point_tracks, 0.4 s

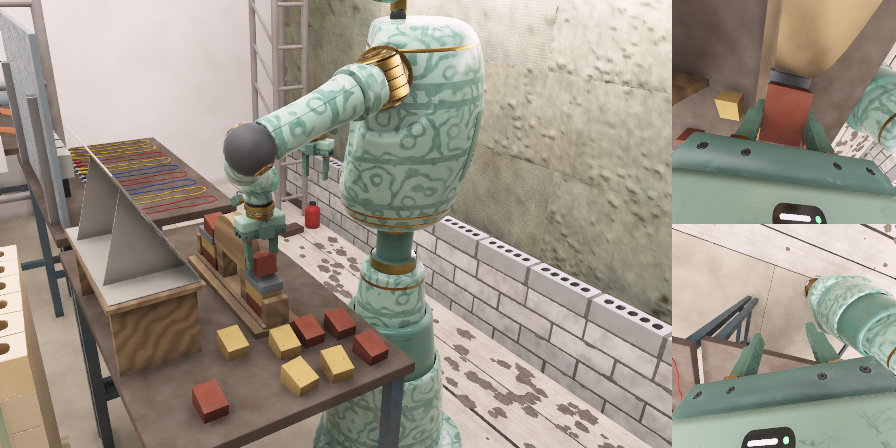R -66 -160 1864, -2 91 40, 89 20 -41, 59. L -177 89 1366, -2 91 41, 84 -21 50, 50. Base. Camera 800, 2 -91 -41
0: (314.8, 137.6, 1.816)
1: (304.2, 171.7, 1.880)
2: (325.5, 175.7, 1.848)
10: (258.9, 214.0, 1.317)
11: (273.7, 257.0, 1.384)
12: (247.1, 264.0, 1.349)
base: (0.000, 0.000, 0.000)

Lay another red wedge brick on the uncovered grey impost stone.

0: (314.9, 137.6, 1.816)
1: (304.2, 171.7, 1.880)
2: (325.6, 175.7, 1.848)
10: (258.6, 214.5, 1.321)
11: (272.1, 257.6, 1.386)
12: (248.3, 264.0, 1.354)
